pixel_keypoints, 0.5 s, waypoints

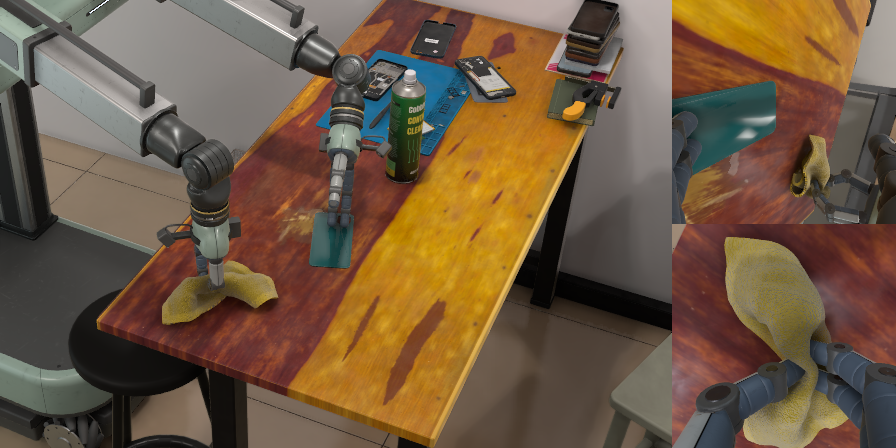R -198 102 1816, -3 78 63, -28 -61 74, 0, tips 0 7 140, 12 20 146, -12 21 146. L 1 -25 1925, -11 97 -20, -5 -21 -98, 126, tips 0 75 145, 12 -74 146, -12 -73 147. Camera 1254, 3 -78 -62

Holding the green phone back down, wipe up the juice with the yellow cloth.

R375507500t500515489i500481492m500483494 L507383503497467502500497501i500494498m500493497
